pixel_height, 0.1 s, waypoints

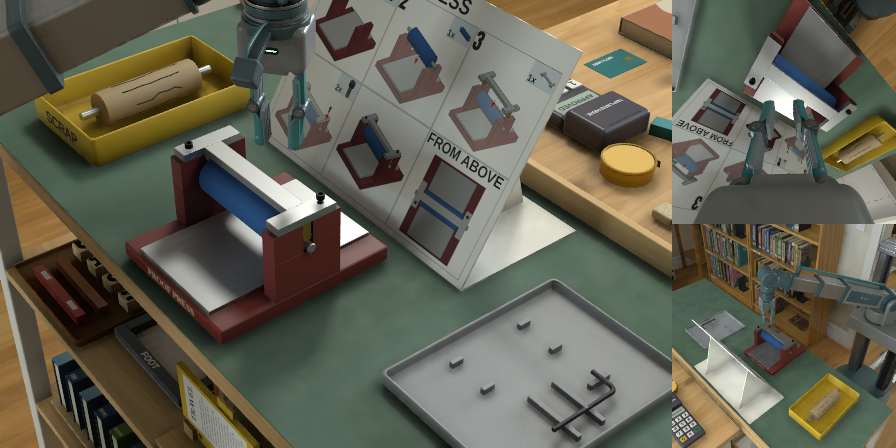R -58 633 1006, 0 100 0, -97 0 23, 24. Base. Camera 832, 0 60 80, 100 0 0

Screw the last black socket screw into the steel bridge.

R293139194500442499500 B499500500
